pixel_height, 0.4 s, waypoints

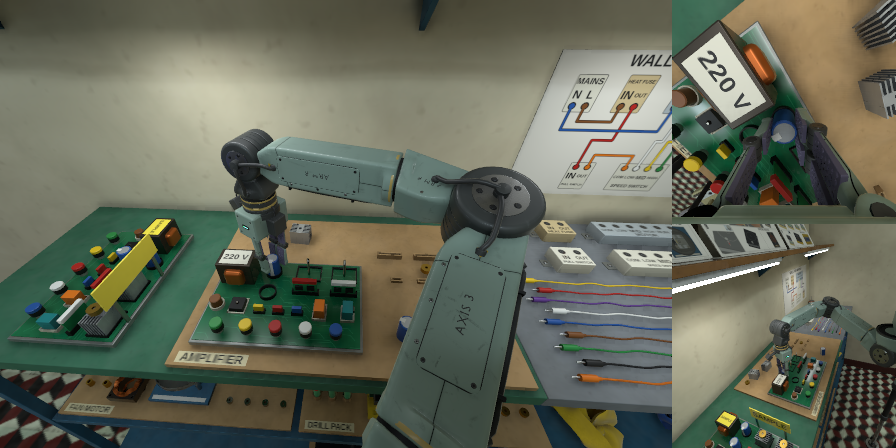R -141 434 428, 0 100 0, 57 0 82, 28. Base. Head 4 38. Camera 504, 0 62 79, 100 0 0

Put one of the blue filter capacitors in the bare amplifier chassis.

R272263059500500500490 B500500500
